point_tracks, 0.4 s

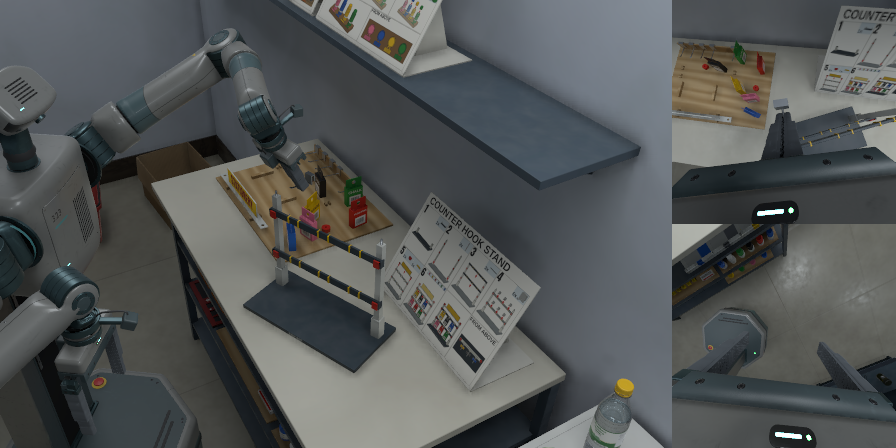R -428 318 1222, 0 80 60, -12 59 -80, 128. L -86 -100 1654, 33 54 77, 69 42 -59, 2. Base. Camera 1999, 0 -80 -60
0: (88.3, 351.0, 1.151)
1: (118.2, 365.0, 1.281)
2: (86.0, 429.5, 1.164)
10: (281.4, 153.2, 1.562)
11: (303.4, 184.8, 1.648)
12: (297.5, 181.3, 1.661)
base: (0.000, 0.000, 0.000)

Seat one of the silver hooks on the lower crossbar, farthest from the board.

0: (88.2, 351.1, 1.151)
1: (118.1, 365.1, 1.281)
2: (85.9, 429.6, 1.164)
10: (277.9, 190.2, 1.480)
11: (300.5, 220.4, 1.569)
12: (294.6, 217.0, 1.580)
